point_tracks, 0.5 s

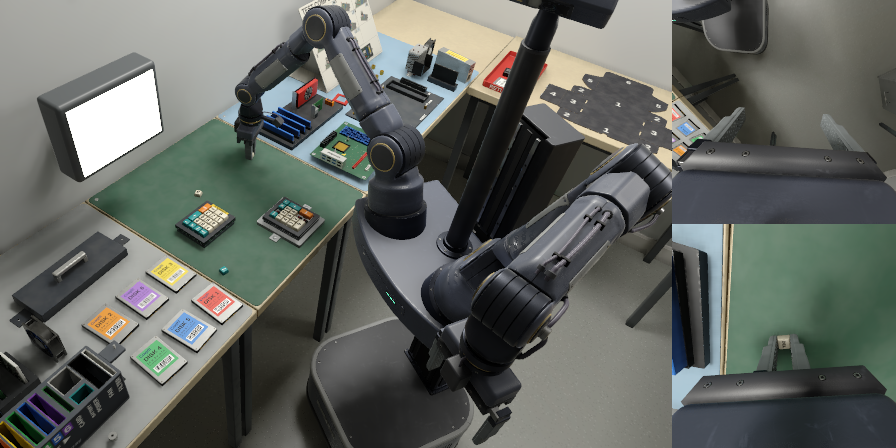R -262 -217 1632, -11 69 71, -21 68 -70, 17. L 174 249 763, -11 69 71, 42 68 -60, 110. Base. Camera 1054, 11 -69 -71
0: (249.5, 119.7, 1.547)
1: (251.5, 148.6, 1.645)
2: (247.5, 155.8, 1.619)
10: (481.9, 353.4, 0.678)
11: (482.6, 438.5, 0.724)
12: (432.0, 358.8, 0.802)
base: (0.000, 0.000, 0.000)

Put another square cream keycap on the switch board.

0: (250.3, 112.8, 1.522)
1: (252.4, 143.0, 1.619)
2: (248.4, 149.2, 1.596)
10: (482.0, 353.4, 0.678)
11: (482.7, 438.5, 0.724)
12: (432.1, 358.8, 0.802)
